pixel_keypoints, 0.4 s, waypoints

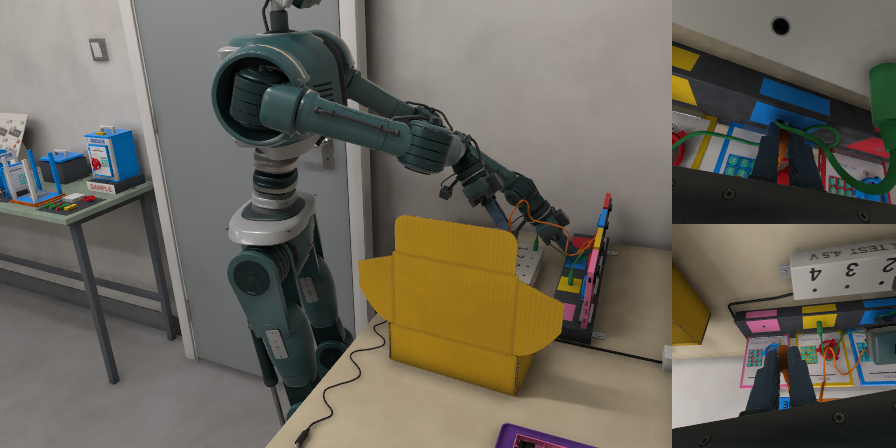R 379 3 1249, 53 85 -5, 44 -23 87, 10. L 591 75 1380, 67 74 8, 31 -38 87, 11. Base. Camera 676, -6 -92 -38

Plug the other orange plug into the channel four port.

R639434500666503504668499497 L705494501734546500733551506 B500500500
